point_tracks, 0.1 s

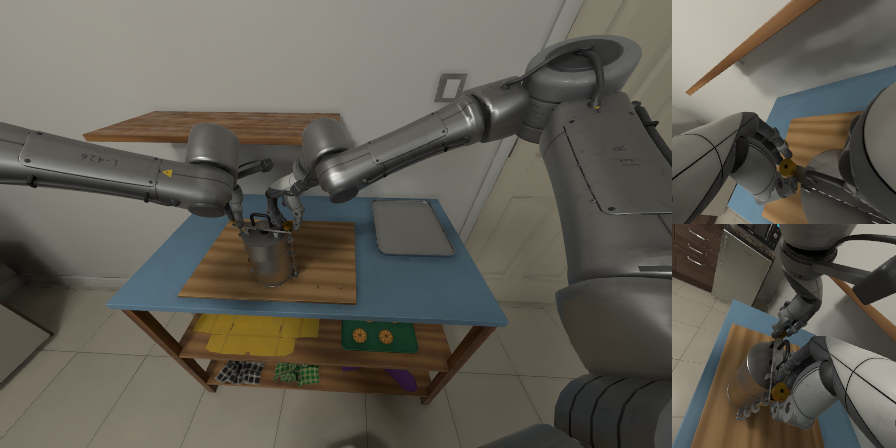R -119 -1 558, 0 79 62, -87 -30 38, 27, tips 15 29 134, 26 72 136, 7 72 135, -11 44 71. L -254 -15 573, 0 78 62, 60 50 -63, 26, tips 15 -29 134, 25 -72 135, 7 -72 135, -11 -44 71. Base. Head -14 38. Camera 553, 0 -79 -62
0: (279.7, 178.7, 0.484)
1: (294.8, 225.3, 0.549)
2: (279.8, 219.6, 0.567)
3: (0.015, 0.029, 0.134)
4: (0.026, 0.072, 0.136)
5: (0.007, 0.072, 0.135)
6: (-0.011, 0.044, 0.071)
10: (220.9, 174.0, 0.499)
11: (238.8, 221.6, 0.559)
12: (232.9, 212.9, 0.588)
13: (0.015, -0.029, 0.134)
14: (0.025, -0.072, 0.135)
15: (0.007, -0.072, 0.135)
16: (-0.011, -0.044, 0.071)
base: (0.000, 0.000, 0.000)
head: (-0.241, 0.662)

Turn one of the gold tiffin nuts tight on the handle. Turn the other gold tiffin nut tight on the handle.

0: (279.8, 178.7, 0.484)
1: (294.0, 225.0, 0.550)
2: (280.5, 219.9, 0.567)
3: (0.015, 0.032, 0.134)
4: (0.026, 0.066, 0.135)
5: (0.007, 0.068, 0.135)
6: (-0.010, 0.044, 0.071)
10: (221.1, 174.0, 0.499)
11: (238.6, 221.3, 0.560)
12: (233.2, 213.2, 0.587)
13: (0.015, -0.032, 0.134)
14: (0.025, -0.069, 0.135)
15: (0.007, -0.069, 0.135)
16: (-0.011, -0.044, 0.072)
